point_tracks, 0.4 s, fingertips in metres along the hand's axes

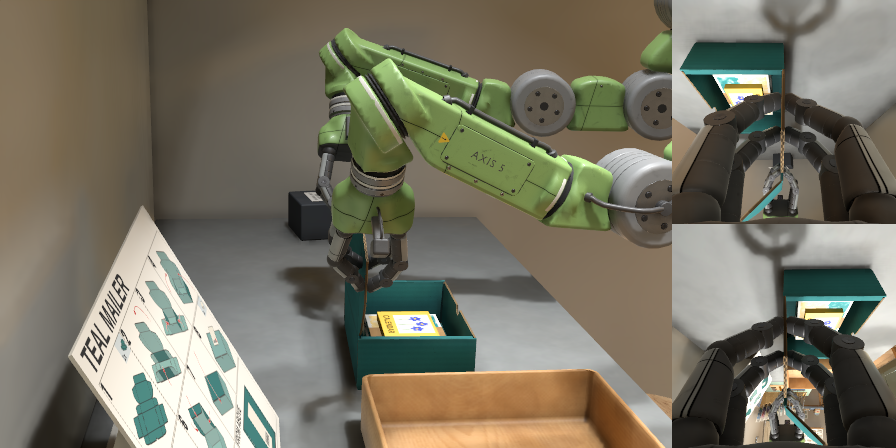R 17 -17 1417, -1 97 -26, 100 3 7, 0, tips 19 -5 146, 18 8 146, -18 7 146, -18 -6 146. L 34 57 1141, -7 71 70, -100 -3 -7, 0, tips 18 5 146, 18 -7 146, -18 -7 146, -18 5 146. Base. Camera 517, 2 -97 -26
0: (347.0, 136.6, 1.447)
1: (339.7, 211.7, 1.416)
2: (352.9, 212.2, 1.417)
3 thumb: (0.019, -0.005, 0.146)
4 index: (0.018, 0.008, 0.146)
5 middle: (-0.018, 0.007, 0.146)
6 ring: (-0.018, -0.006, 0.146)
10: (372.8, 198.0, 1.056)
11: (354.7, 269.7, 1.140)
12: (371.1, 270.2, 1.141)
13 thumb: (0.018, 0.005, 0.146)
14 index: (0.018, -0.007, 0.146)
15 middle: (-0.018, -0.007, 0.146)
16 ring: (-0.018, 0.005, 0.146)
base: (0.000, 0.000, 0.000)

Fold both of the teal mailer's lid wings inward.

0: (373.8, 138.9, 1.443)
1: (350.9, 212.1, 1.418)
2: (363.5, 213.9, 1.411)
3 thumb: (0.019, 0.022, 0.129)
4 index: (0.018, -0.030, 0.120)
5 middle: (-0.018, -0.028, 0.121)
6 ring: (-0.018, 0.028, 0.122)
10: (407.5, 197.9, 1.067)
11: (368.7, 270.5, 1.141)
12: (383.0, 268.9, 1.150)
13 thumb: (0.018, -0.021, 0.130)
14 index: (0.018, 0.031, 0.119)
15 middle: (-0.018, 0.028, 0.121)
16 ring: (-0.018, -0.032, 0.119)
